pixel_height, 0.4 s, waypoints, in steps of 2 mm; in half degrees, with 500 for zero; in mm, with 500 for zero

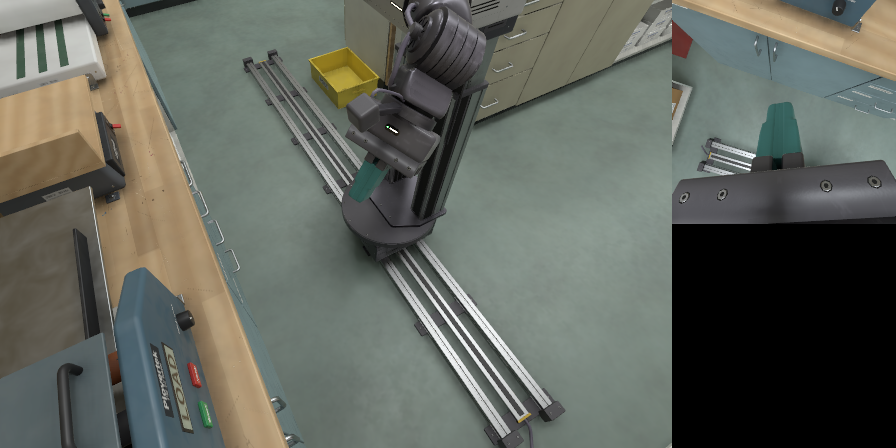R 23 358 298, -49 76 -43, -79 -18 58, 0. Camera 1537, -3 83 56, 100 3 0

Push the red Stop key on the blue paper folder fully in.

R257239592480551490500
